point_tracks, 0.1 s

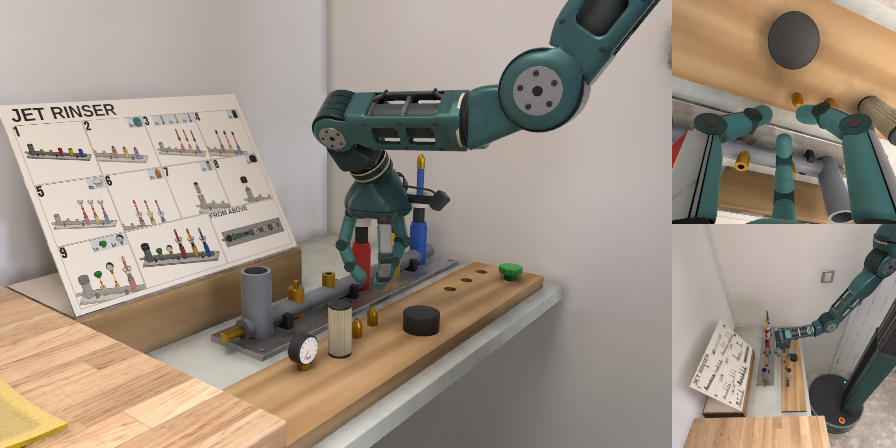R 60 76 953, -1 97 24, -76 15 -63, 29, tips 0 -23 152, 20 11 152, -20 11 153. Base. Camera 382, 0 -97 -25
0: (376.7, 194.8, 0.924)
1: (386.6, 270.2, 0.969)
2: (362.9, 276.8, 0.938)
3: (0.000, -0.023, 0.152)
4: (0.020, 0.011, 0.152)
5: (-0.020, 0.011, 0.153)
base: (0.000, 0.000, 0.000)

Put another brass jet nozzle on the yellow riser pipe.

0: (371.9, 208.8, 0.914)
1: (382.1, 284.0, 0.960)
2: (358.8, 291.6, 0.928)
5: (-0.019, 0.012, 0.153)
